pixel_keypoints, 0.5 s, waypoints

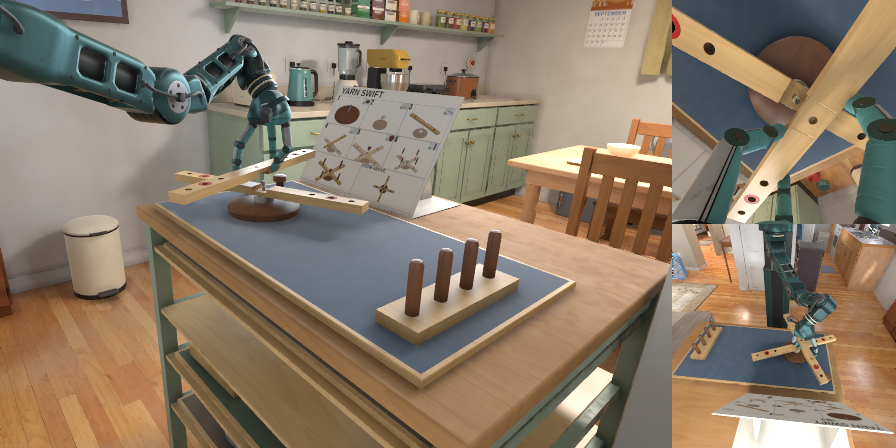R -144 -130 1016, -1 94 33, -90 -15 41, 94, tips 0 -6 150, 69 40 151, -69 40 151. Base. Camera 332, 4 -94 -34

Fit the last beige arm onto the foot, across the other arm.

R436333500456417502418411496t500522485i485491504m514491504 B500500500
